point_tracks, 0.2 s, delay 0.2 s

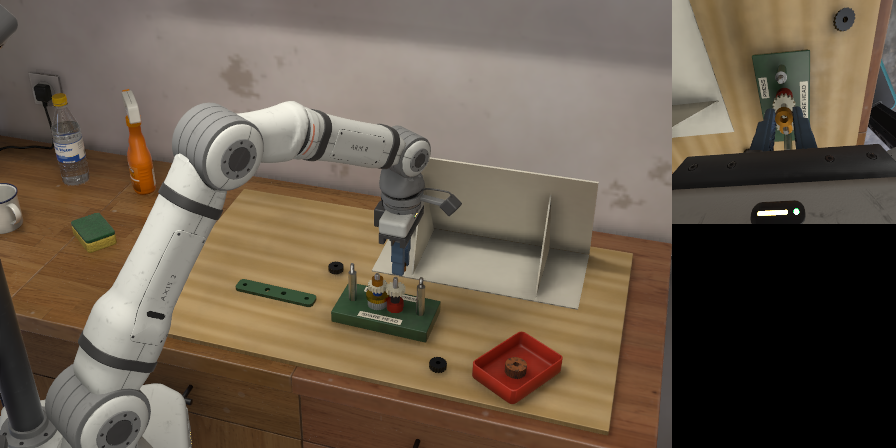R 113 69 1594, 2 83 56, -36 53 -77, 20. Base. Camera 1077, -2 -83 -55
0: (401.1, 204.6, 1.527)
1: (403.1, 256.1, 1.609)
2: (396.3, 268.8, 1.578)
base: (0.000, 0.000, 0.000)

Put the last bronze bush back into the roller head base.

0: (396.6, 211.1, 1.538)
1: (398.2, 262.7, 1.618)
2: (392.1, 273.9, 1.591)
